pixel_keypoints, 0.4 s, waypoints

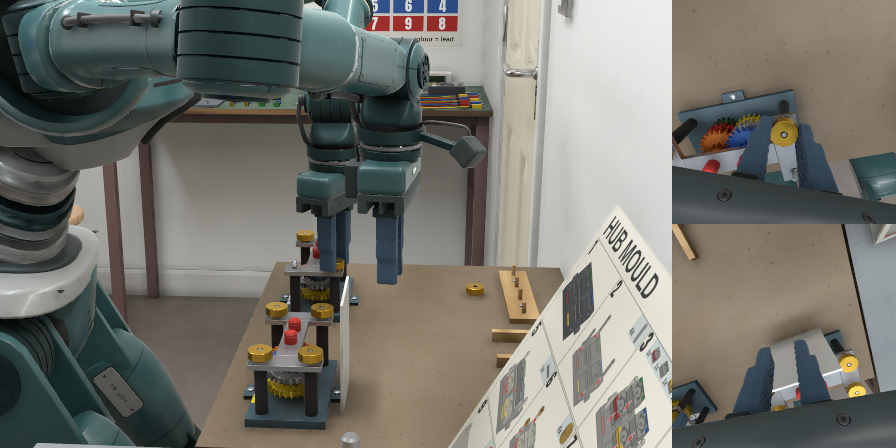R 57 46 1025, 1 96 28, -23 27 -93, 21. L -2 45 1267, 1 96 28, -49 25 -84, 23. Base. Camera 485, -1 -96 -28

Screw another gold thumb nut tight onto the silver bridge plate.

R553398500 L497416500487558497507542503 B500500500
